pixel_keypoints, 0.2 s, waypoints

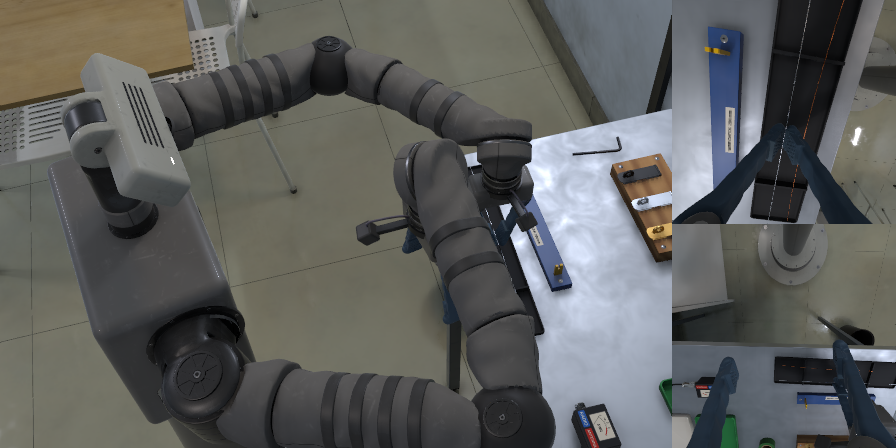R 146 83 1336, 10 59 80, -38 -72 58, 124. L 284 22 1576, 9 59 80, -98 20 -3, 0. Camera 1338, -10 -59 -80

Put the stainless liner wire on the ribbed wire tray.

L662462506653525506663522506
